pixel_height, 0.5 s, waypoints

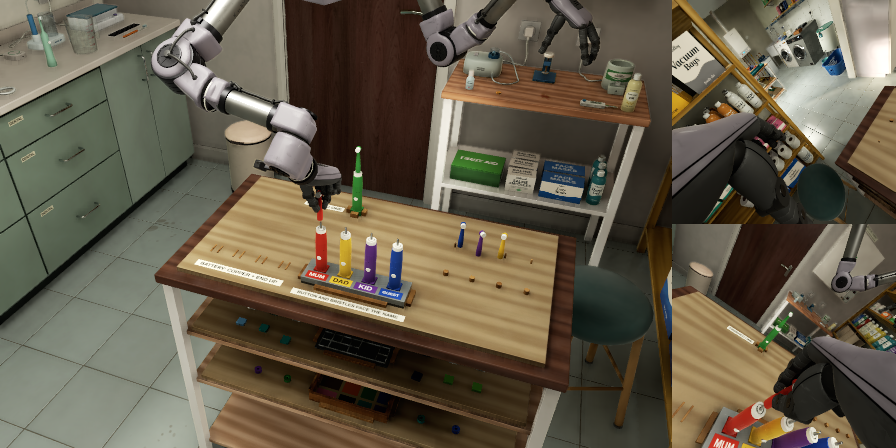R -38 727 1103, 9 99 6, 49 -10 86, 1, tips 15 38 124, 21 54 125, 5 53 126, -12 43 56, -28 40 51. L 573 492 1427, 0 100 0, -75 0 66, 96, tips 15 12 123, 26 -105 124, 5 -106 125, -16 -106 122, -40 -102 103. Base. Camera 953, 0 58 82, 100 0 0

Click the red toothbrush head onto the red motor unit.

R319207216501494499499t501520492i499488495m500488493r500500500l500500500 L564053461 B500500500
